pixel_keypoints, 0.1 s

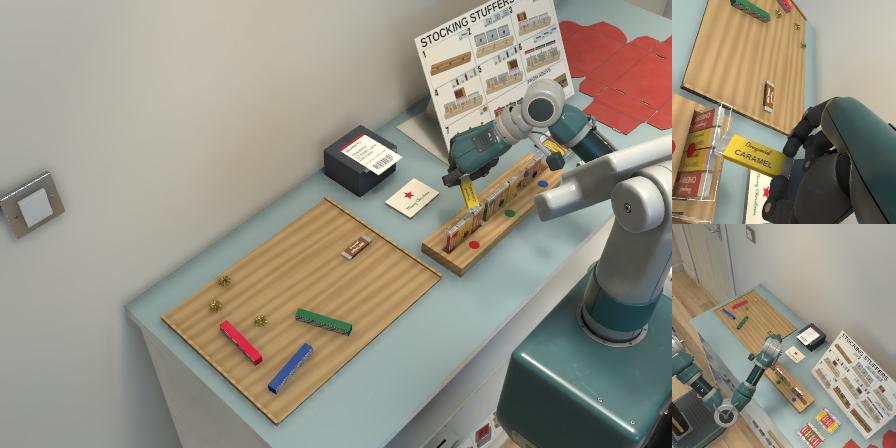R 242 -83 1446, -13 43 89, -92 29 -27, 10, tips 18 29 106, 18 63 108, 6 45 63, -10 42 56, -22 42 52. Base. Camera 1149, -2 -69 -73

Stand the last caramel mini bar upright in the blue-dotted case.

R676379511650407513642412514t500505497i501492496m500500500r500500500l500500500 B500500500
